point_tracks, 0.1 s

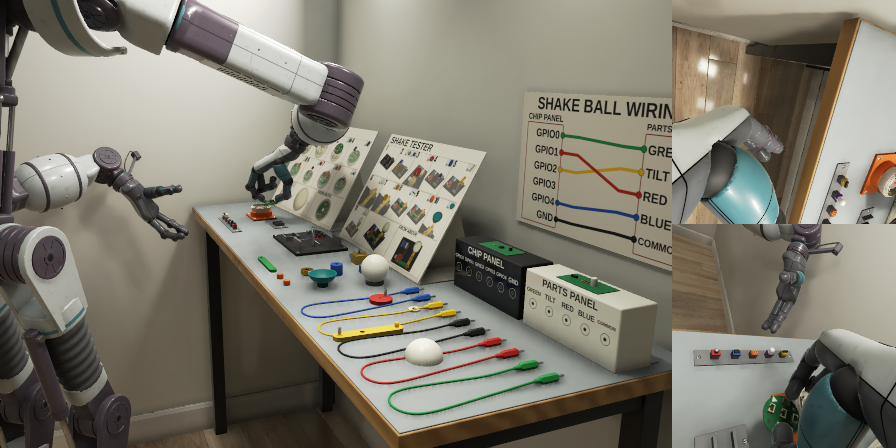R -189 -64 1832, 1 98 22, -95 -6 30, 16, tips 24 32 134, 26 82 135, 9 54 82. L -451 -36 1833, 94 18 -30, 2 -88 -48, 119, tips 22 14 152, 30 -130 154, 6 -130 154. Base. Camera 424, 0 -97 -23
0: (267.9, 159.1, 1.805)
1: (275.1, 201.0, 1.826)
2: (263.6, 200.4, 1.837)
3: (0.024, 0.032, 0.134)
4: (0.026, 0.082, 0.135)
5: (0.009, 0.054, 0.082)
10: (142.9, 203.4, 1.868)
11: (175.7, 188.6, 1.800)
12: (180.7, 231.5, 1.866)
13: (0.022, 0.014, 0.152)
14: (0.030, -0.130, 0.154)
15: (0.006, -0.130, 0.154)
base: (0.000, 0.000, 0.000)

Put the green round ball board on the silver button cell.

0: (265.1, 158.4, 1.824)
1: (269.1, 199.9, 1.846)
2: (263.6, 199.1, 1.858)
3: (0.025, 0.037, 0.132)
4: (0.027, 0.076, 0.133)
5: (0.009, 0.055, 0.080)
10: (142.9, 203.3, 1.869)
11: (175.8, 188.4, 1.800)
12: (180.7, 231.3, 1.866)
